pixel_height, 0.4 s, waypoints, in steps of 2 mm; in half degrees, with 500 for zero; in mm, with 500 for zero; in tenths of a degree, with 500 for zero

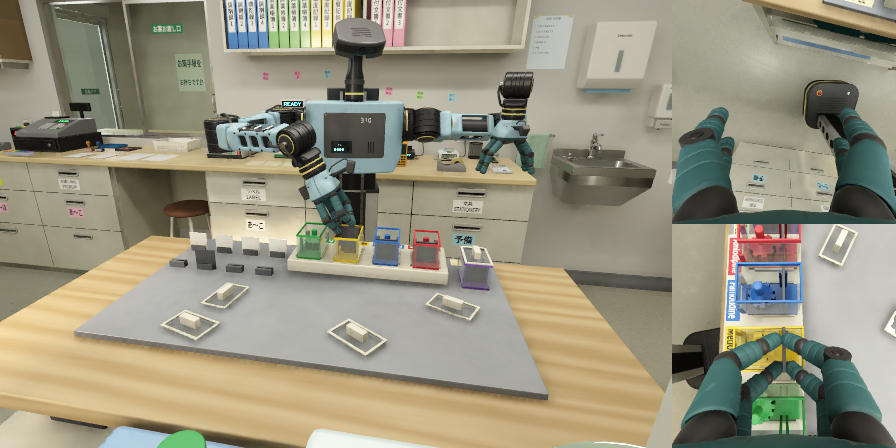R 20 302 837, 48 87 -9, -19 0 -98, 0, tips 18 -9 130, 19 5 129, -19 8 131, -19 -8 131. L 477 217 1077, 0 100 0, -100 0 1, 112, tips 19 66 131, 19 -66 131, -19 -66 131, -19 66 131. Base. Camera 1281, 0 34 94, 100 0 0

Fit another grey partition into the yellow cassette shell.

R343224489500500500515t500493501i500511502m500507500r500493500 L504167532 B500500500
